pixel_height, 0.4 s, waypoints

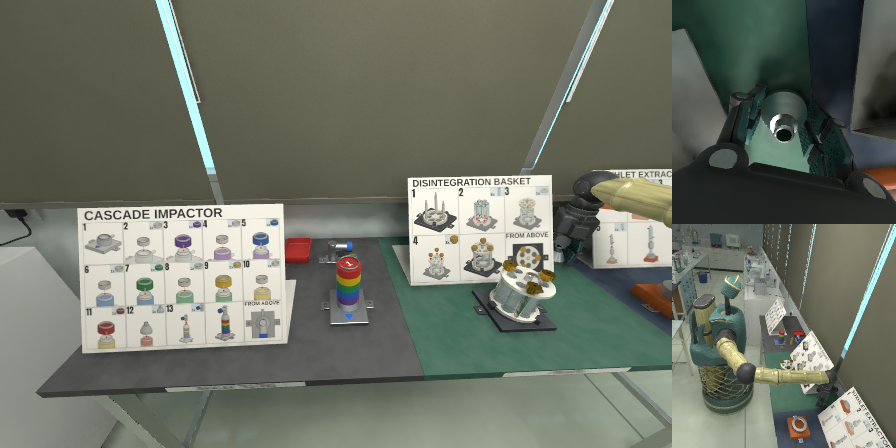R 699 450 570, 1 100 0, 91 0 -42, 54. Base. Camera 470, 0 51 86, 100 0 0

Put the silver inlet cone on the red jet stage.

R580210179500492501490 B500500500
